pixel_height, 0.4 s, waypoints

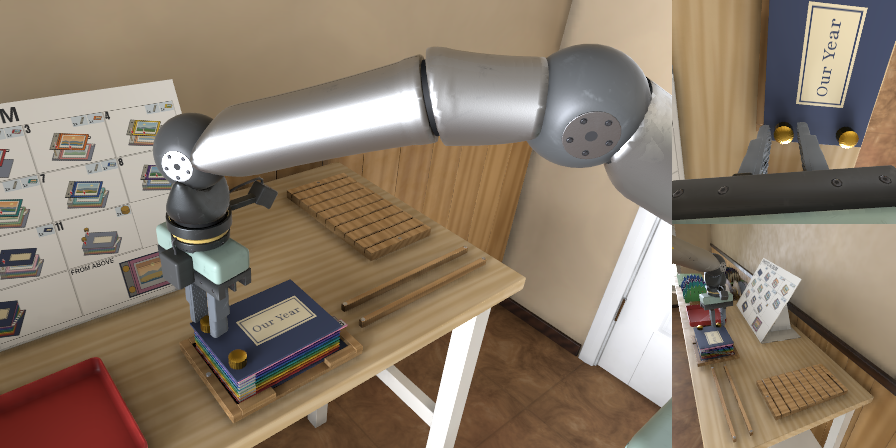R -130 467 509, 0 100 0, 75 0 -66, 28. Camera 536, 3 53 84, 100 -6 0

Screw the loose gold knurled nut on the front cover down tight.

R208317070500401500500
